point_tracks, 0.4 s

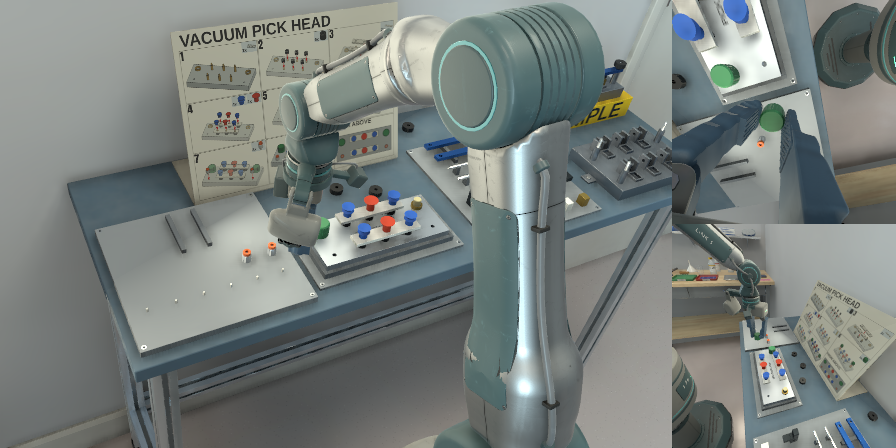R -55 30 1069, -12 73 67, -10 67 -74, 29. Camera 824, 11 -73 -67
0: (305.8, 182.7, 0.988)
1: (301.1, 232.2, 1.087)
2: (296.7, 253.9, 1.051)

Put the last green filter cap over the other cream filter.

0: (357.4, 152.3, 1.025)
1: (344.9, 204.2, 1.121)
2: (351.1, 222.2, 1.090)
